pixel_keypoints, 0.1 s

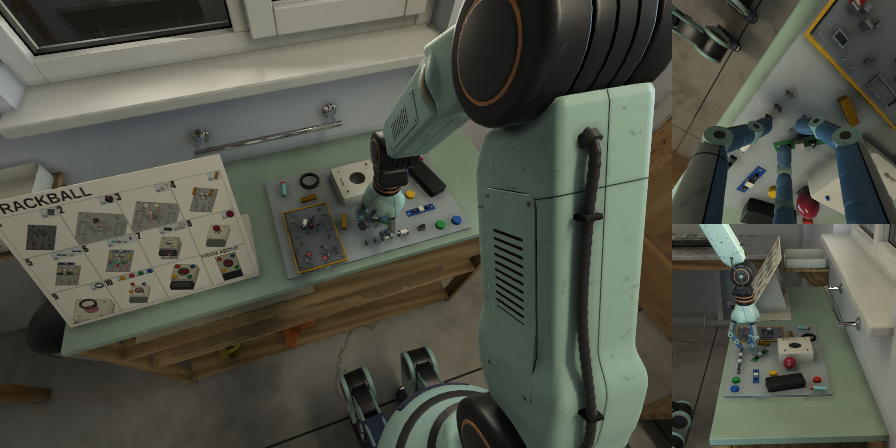R 105 2 766, 0 54 84, -45 -75 48, 32, tips 0 -24 147, 21 12 147, -21 12 147. Base. Head -17 57. Camera 698, 0 -54 -84

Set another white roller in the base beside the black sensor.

R556459506554518500544489508i500500500m500500500 B500500500
